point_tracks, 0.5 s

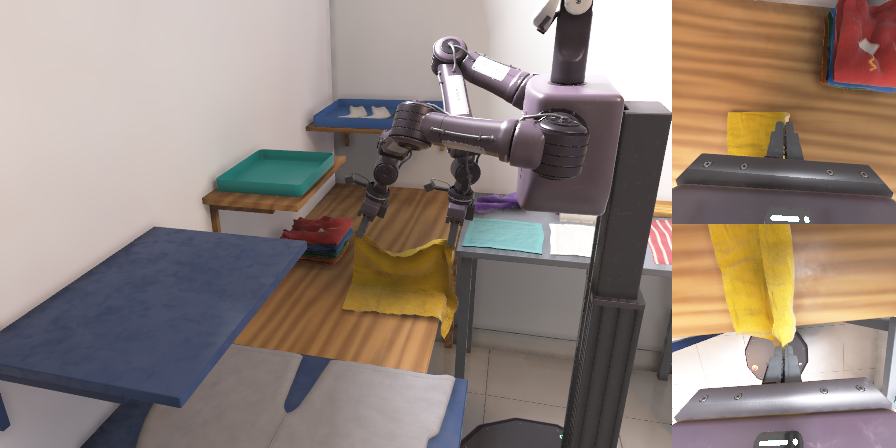R 321 47 1587, -9 90 42, 30 -38 88, 2. L 72 26 1660, -31 83 46, 30 -38 88, 2. Base. Camera 1624, -3 -92 -39
0: (458.3, 200.4, 1.537)
1: (450.0, 241.7, 1.578)
2: (451.0, 238.5, 1.597)
10: (374.2, 196.8, 1.604)
11: (360.9, 230.4, 1.669)
12: (359.0, 233.4, 1.650)
base: (0.000, 0.000, 0.000)

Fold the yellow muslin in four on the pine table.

0: (458.2, 194.4, 1.493)
1: (448.9, 236.6, 1.536)
2: (449.8, 233.6, 1.554)
10: (371.4, 191.0, 1.562)
11: (357.0, 225.1, 1.629)
12: (354.7, 228.5, 1.607)
